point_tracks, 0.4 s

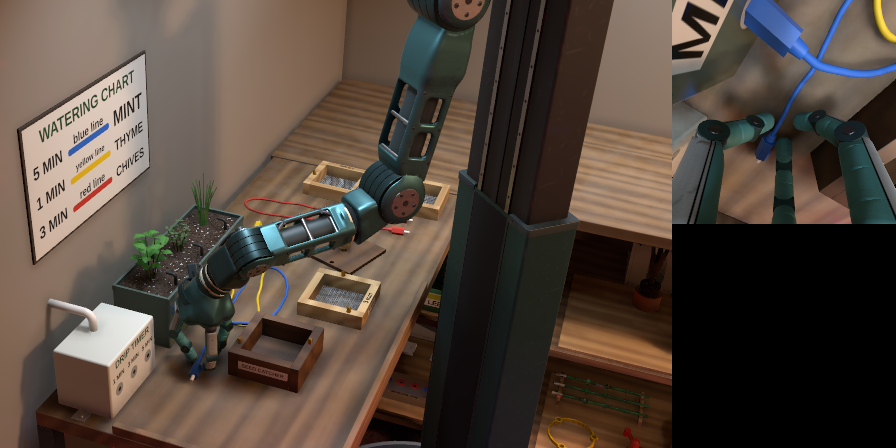R -228 229 1625, -9 85 52, 98 17 -11, 24, tips 0 -21 152, 18 10 153, -17 10 152. Base. Camera 1042, 6 -86 -50
0: (204.7, 299.5, 1.563)
1: (191.1, 353.1, 1.627)
2: (215.5, 357.8, 1.623)
3: (0.000, -0.021, 0.152)
4: (0.018, 0.010, 0.153)
5: (-0.017, 0.010, 0.152)
base: (0.000, 0.000, 0.000)

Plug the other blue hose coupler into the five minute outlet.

0: (204.8, 300.4, 1.564)
1: (195.1, 354.6, 1.628)
2: (211.6, 357.8, 1.625)
3: (0.000, -0.012, 0.152)
4: (0.010, 0.006, 0.153)
5: (-0.011, 0.007, 0.152)
